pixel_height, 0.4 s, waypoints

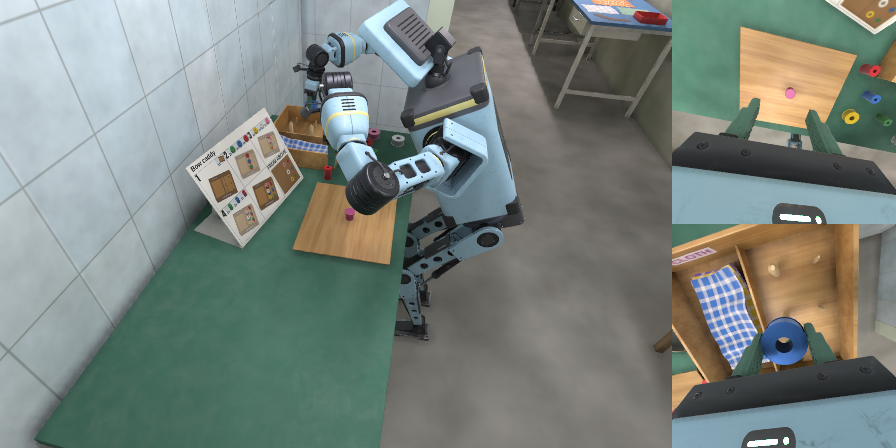R -81 754 1533, -13 99 2, 23 1 97, 55. L 15 629 968, -1 100 -1, 21 1 98, 65. Base. Camera 912, 2 68 73, 100 -3 0

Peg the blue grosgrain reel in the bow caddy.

R310121081500500500496 B500500500
